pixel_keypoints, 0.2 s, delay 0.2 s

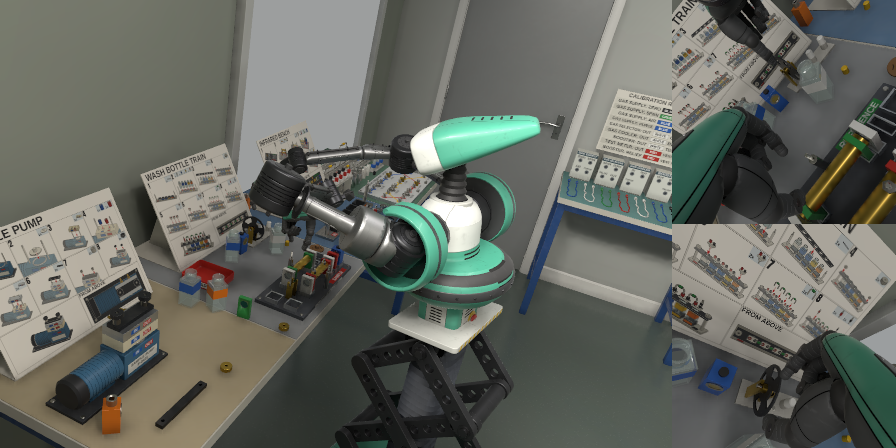R -238 -47 1771, -16 90 42, -81 -36 47, 26, tips 15 18 124, 15 75 125, 6 43 74, -10 40 66, -21 39 59. L -111 52 1621, -16 89 42, 71 40 -58, 25, tips 15 -19 124, 15 -74 125, 6 -44 74, -10 -40 66, -21 -39 59. Base. Camera 882, 17 -89 -42

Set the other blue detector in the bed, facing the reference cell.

R410446491412502492399495489t500501500i500499500m500500500r500500499l500500500 L446477472443538473437530473t500500500i500500500m500500500r500500500l500500499 B500500500
